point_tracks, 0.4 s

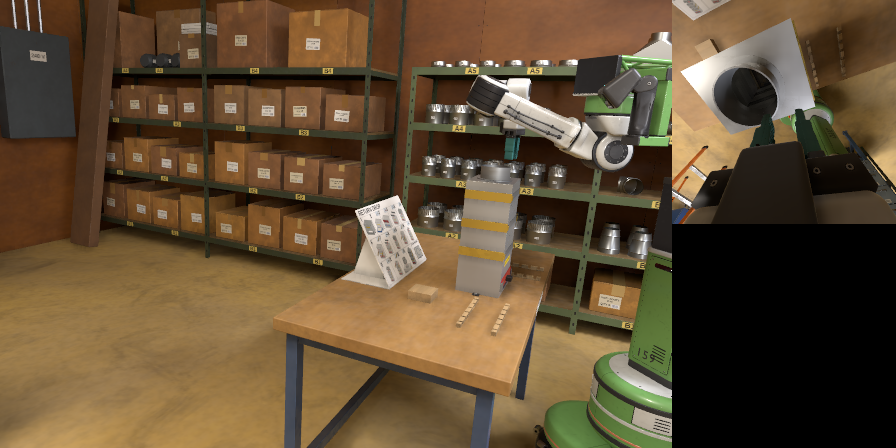R 614 -240 1716, -4 97 23, 61 -16 78, 32. Base. Camera 604, 4 -97 -22
0: (514.2, 119.9, 1.689)
1: (507.4, 155.2, 1.696)
2: (512.3, 154.5, 1.736)
base: (0.000, 0.000, 0.000)

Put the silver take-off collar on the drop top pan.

0: (523.8, 114.4, 1.671)
1: (514.4, 150.4, 1.655)
2: (524.4, 149.1, 1.741)
